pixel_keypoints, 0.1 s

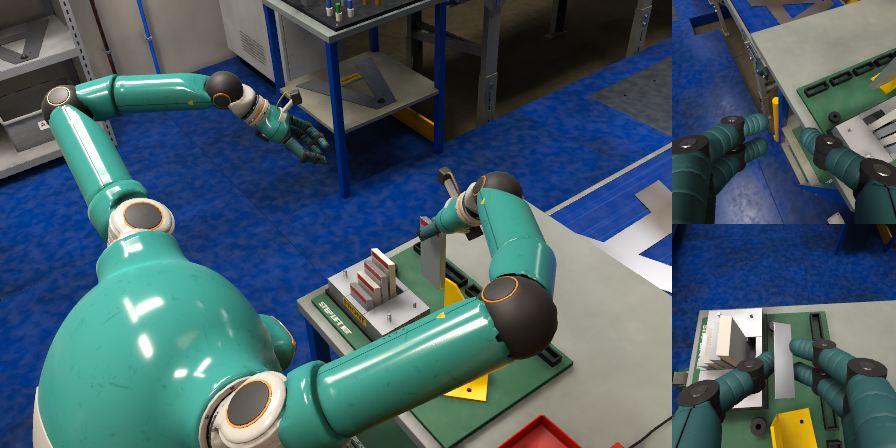R 180 8 1255, -28 22 94, 84 -42 35, 8, tips 0 -13 145, 12 12 146, -12 12 146. L -34 -146 1408, 76 46 46, 8 64 -76, 25, tips 0 22 145, 12 -21 147, -12 -21 146. Base. Camera 1038, -8 -76 -64

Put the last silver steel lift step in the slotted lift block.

R601469507570496508579488506t500529483i500477489m500478489 L436347500483403498482382502t500500500i500499500m500499500 B500500500
